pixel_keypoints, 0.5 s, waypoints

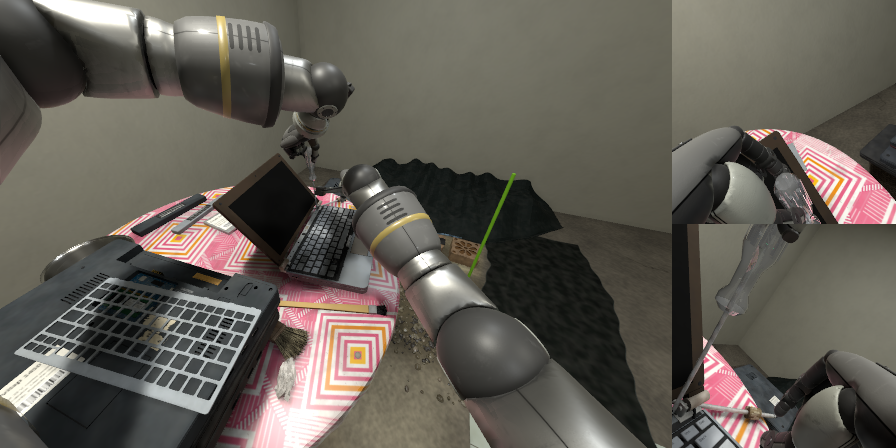R 19 -81 624, -12 46 88, 4 -88 47, 7, tips 13 25 105, 13 53 106, 6 37 62, -8 34 55, -18 33 50. L -65 -159 532, 18 49 86, 86 34 -37, 7, tips 11 -26 104, 17 -52 106, 5 -38 52, -9 -36 47, -18 -35 43. Camera 387, 0 -79 -61

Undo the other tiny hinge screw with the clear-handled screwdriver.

R513411502506459505506451498t500501500i500500500m500500500l500500500 L463334500477403512468402498t510484495i500518493m500500500r500501500l501501501
